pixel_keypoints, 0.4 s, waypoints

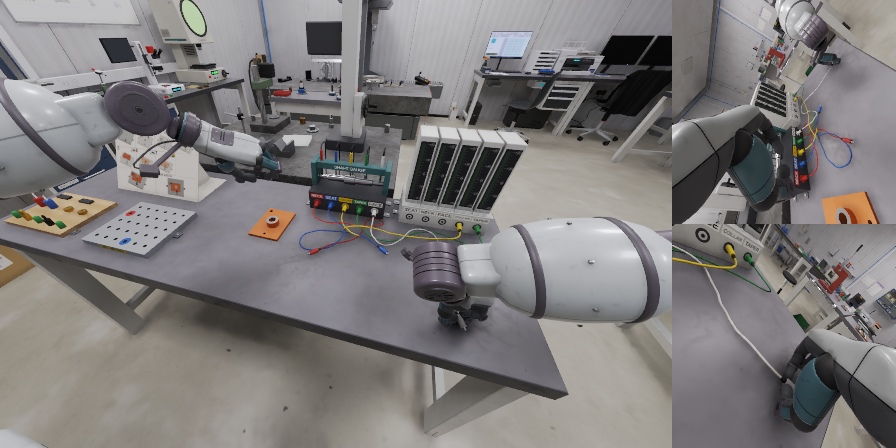R 299 237 548, 7 84 54, 97 -19 16, 0, tips 25 43 131, 27 73 132, 9 53 89. L -188 -116 571, 15 33 93, -99 12 12, 9, tips 24 -37 133, 26 -79 135, 9 -54 92. Base. Camera 534, 0 -76 -65

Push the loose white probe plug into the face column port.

R634590489618642490625639490t502513496i502488496m500500494 L399386500422432499430429501t500500500i500499500m500500499 B500500500
